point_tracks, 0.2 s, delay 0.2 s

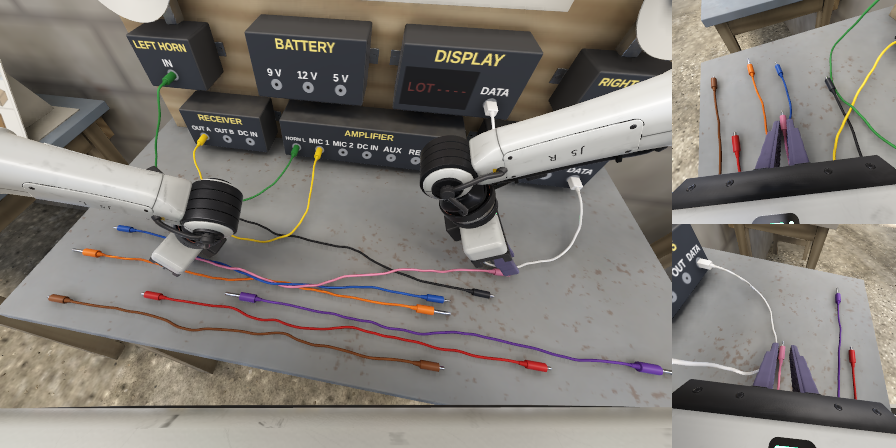R 300 65 485, 64 51 57, -12 80 -59, 21. L -305 51 538, -60 27 76, 36 -75 55, 11. Base. Head 0 54. Camera 480, 0 -59 -81
0: (483.1, 225.3, 0.416)
1: (503.0, 250.1, 0.497)
2: (508.8, 270.8, 0.473)
10: (190.6, 234.6, 0.447)
11: (183.5, 242.7, 0.546)
12: (172.6, 255.6, 0.529)
base: (0.000, 0.000, 0.000)
head: (-0.002, 0.936)

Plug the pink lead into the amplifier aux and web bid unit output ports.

0: (475.7, 236.8, 0.439)
1: (495.7, 258.6, 0.520)
2: (500.9, 278.8, 0.495)
10: (190.6, 234.6, 0.447)
11: (181.6, 245.0, 0.543)
12: (174.6, 253.2, 0.532)
